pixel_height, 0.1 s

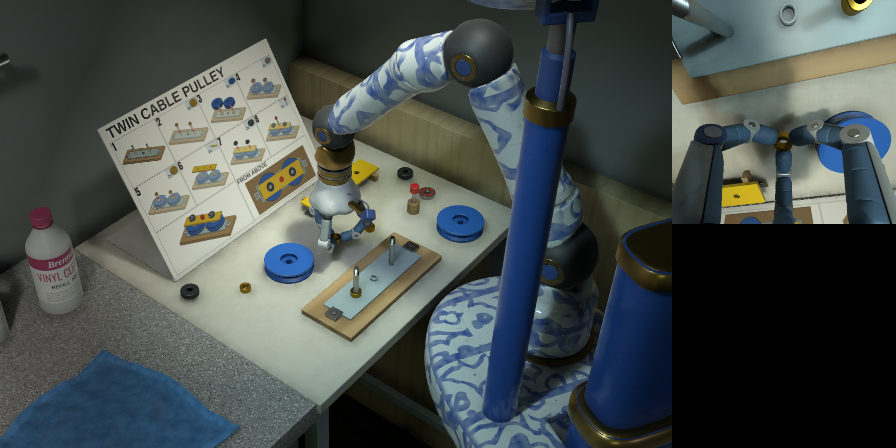R -2 1100 1310, 0 100 0, -99 1 -17, 15, tips 0 -16 131, 13 8 130, -13 7 130. Base. Camera 1130, 0 63 78, 100 0 0

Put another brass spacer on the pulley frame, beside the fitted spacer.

R343236062500500500485t500504498i494496496m507497496
